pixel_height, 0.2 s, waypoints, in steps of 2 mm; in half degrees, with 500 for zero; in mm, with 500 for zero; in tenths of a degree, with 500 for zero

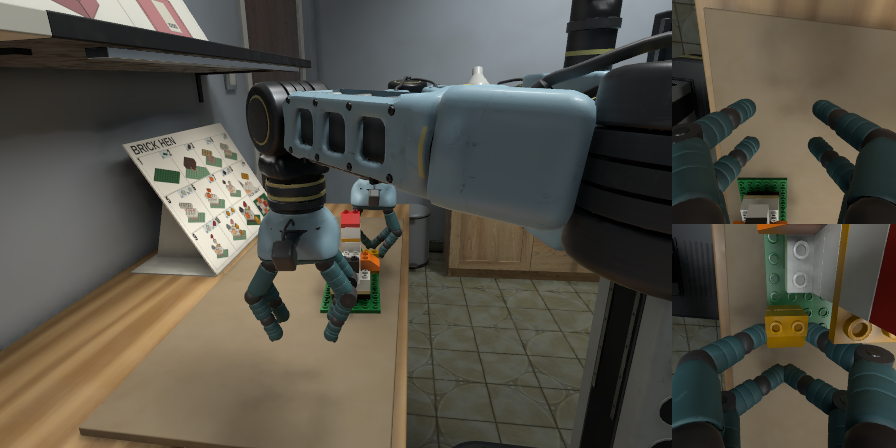R 55 299 733, -6 100 -7, -100 -6 7, 24, tips 19 -18 129, 19 22 131, -19 4 125, -19 -5 125. L -44 250 405, 0 100 0, -100 0 8, 44, tips 18 30 131, 19 -30 131, -19 -30 131, -19 30 131. Base. Camera 1157, -1 32 95, 100 4 0

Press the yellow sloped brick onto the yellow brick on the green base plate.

R370253422501500500486t500539474i501445444m500462462r500538462 L304320454501500499501t500500500i500500500m500501500r500500500 B501499500
